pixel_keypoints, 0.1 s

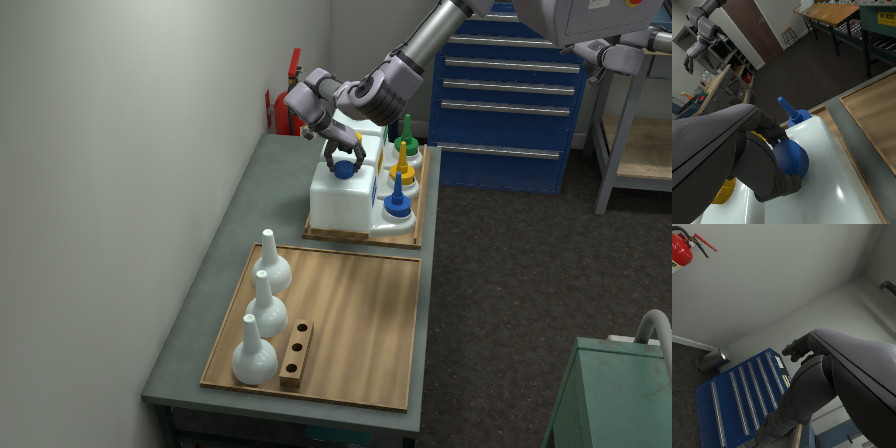R 707 -464 1976, 11 19 98, -55 -81 22, 96, tips 15 -12 123, 26 105 124, 5 106 125, -16 106 122, -40 102 103. L 21 -153 1818, 1 77 63, -100 6 -5, 44, tips 15 -18 124, 23 -77 125, 5 -77 125, -12 -43 56, -28 -40 51. Base. Camera 1234, -1 -77 -63

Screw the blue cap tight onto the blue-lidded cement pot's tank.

R750235500t500500500i500500500r500500500 L507355499496414499517412499t500501500i500499500m500499500r500500500l500500500 B500500500
